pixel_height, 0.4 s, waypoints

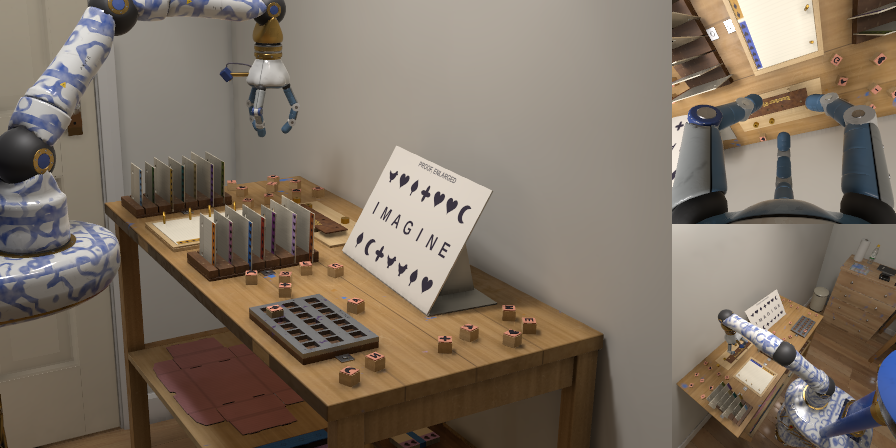R -146 460 2097, -2 100 -2, 32 2 95, 56, tips 0 -36 146, 31 18 146, -31 18 146. Base. Camera 679, 0 31 95, 100 0 0

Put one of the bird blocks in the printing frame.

R268165102501507499501t500500500i499499500m500500500 B500500500
